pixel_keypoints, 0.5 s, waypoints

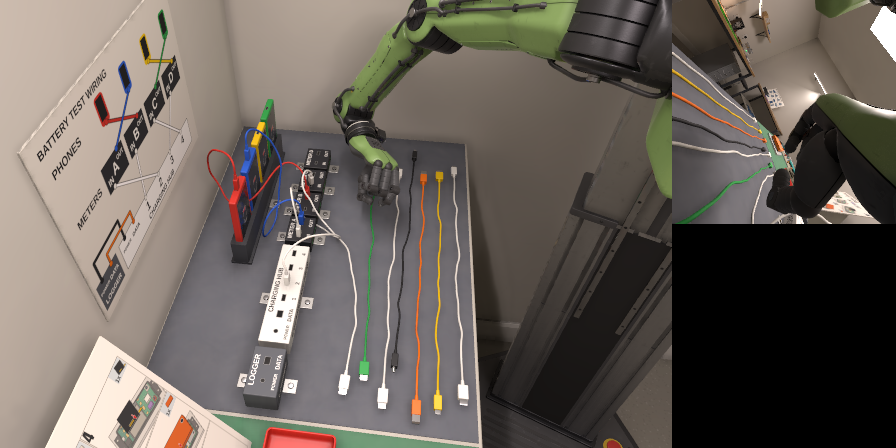R 72 -33 1068, -18 98 -1, 57 10 -82, 12, tips 17 28 107, 18 66 108, 6 44 75, -10 40 66. Base. Camera 824, 0 -69 -73

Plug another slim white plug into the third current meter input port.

R516355545481425561488435572t500500500i500500500m500500500r500501499 B500500500
